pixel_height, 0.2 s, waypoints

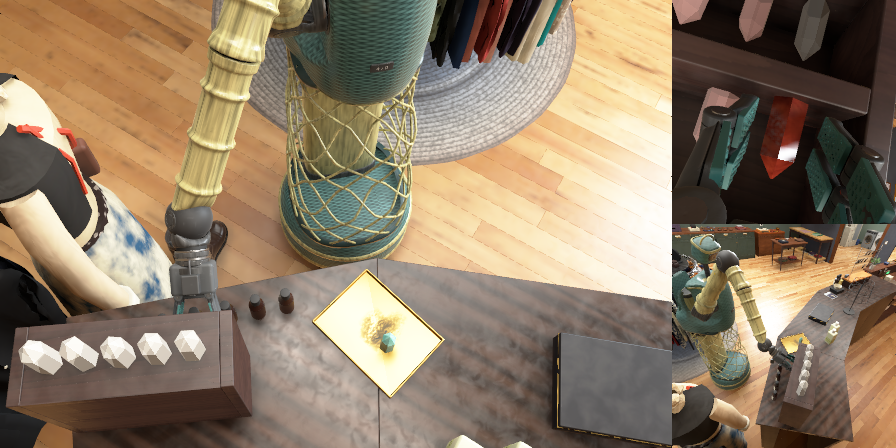R -224 1155 306, 8 49 -87, 100 -1 9, 54. Camera 1351, 3 90 43, 100 -3 0

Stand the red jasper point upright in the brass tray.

R198347195499500501500
